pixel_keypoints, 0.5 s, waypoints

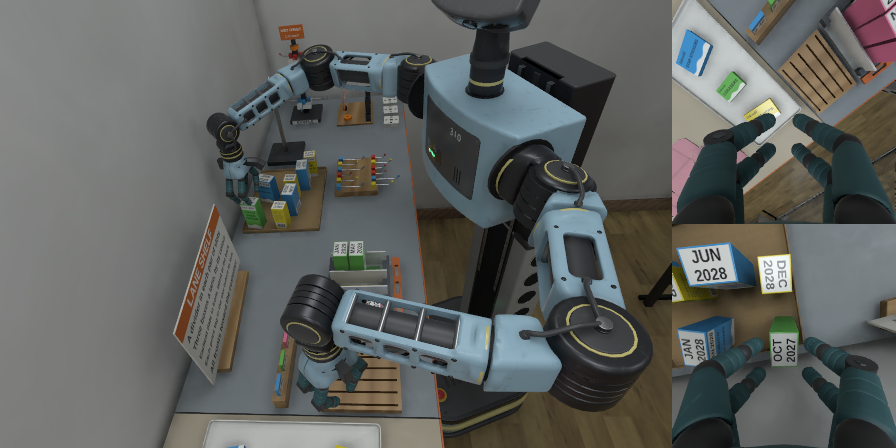R -263 -89 1174, 12 71 69, -25 70 -67, 41, tips 19 -29 131, 19 29 131, -19 28 131, -19 -29 131. L -1 263 650, 12 71 70, 74 -53 41, 17, tips 19 16 131, 19 -16 131, -19 -17 131, -19 16 131. Base. Camera 1656, -12 -71 -70

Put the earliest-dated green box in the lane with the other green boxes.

R399405499415445499406465499t500500500i500500500m500500500r500500500 L488684500507724502489751498t500500500i500500500m500501500r500499500 B500500500
